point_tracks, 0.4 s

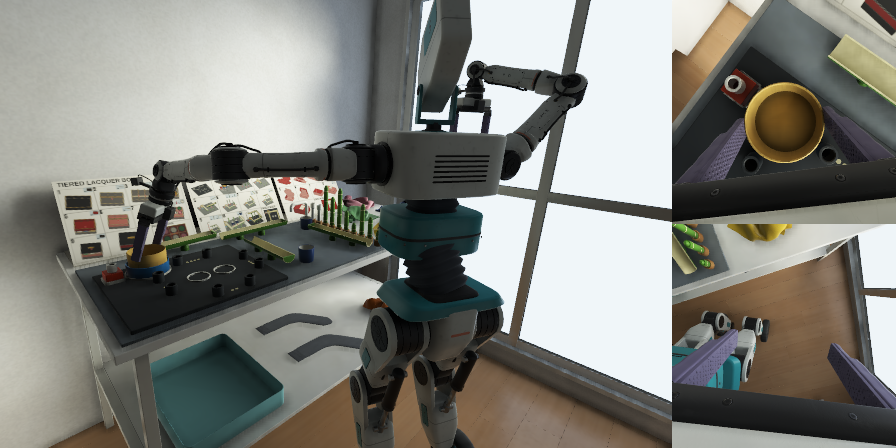R 496 -298 1291, -3 96 28, 94 -7 34, 128. L -582 80 1053, -38 89 27, 0 -29 96, 107. Base. Camera 1285, 3 -96 -28
0: (470.9, 110.7, 1.257)
1: (450.1, 143.8, 1.266)
2: (481.8, 144.3, 1.316)
10: (155.3, 214.1, 1.021)
11: (156.4, 241.9, 1.113)
12: (134.4, 256.8, 0.992)
base: (0.000, 0.000, 0.000)

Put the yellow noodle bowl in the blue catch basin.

0: (470.9, 110.7, 1.257)
1: (450.1, 143.8, 1.266)
2: (481.9, 144.3, 1.316)
10: (155.7, 217.2, 1.023)
11: (156.3, 244.9, 1.114)
12: (135.4, 259.4, 0.998)
